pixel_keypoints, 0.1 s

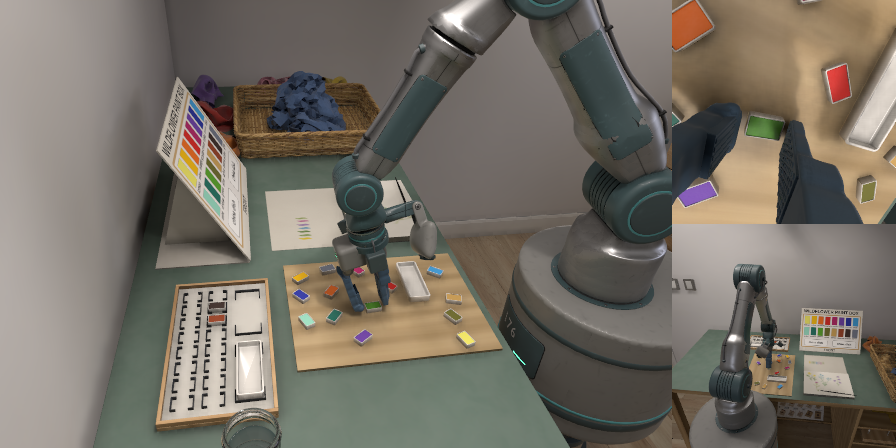R 81 134 957, 19 78 59, 95 -30 9, 34. Base. Camera 671, 4 -83 -55

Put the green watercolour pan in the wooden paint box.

R534539508 B500500500
